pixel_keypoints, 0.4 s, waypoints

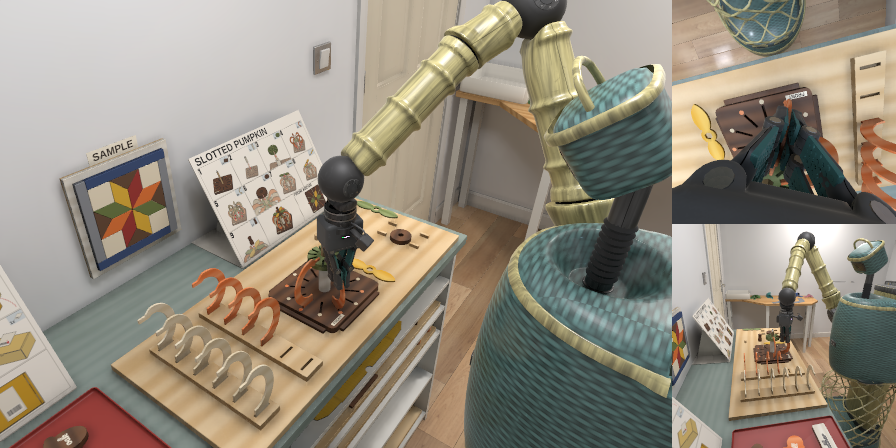R 6 110 1072, -2 84 54, -91 22 -36, 3. Camera 803, 2 -84 -54

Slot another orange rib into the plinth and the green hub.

R503506501510573503494580498
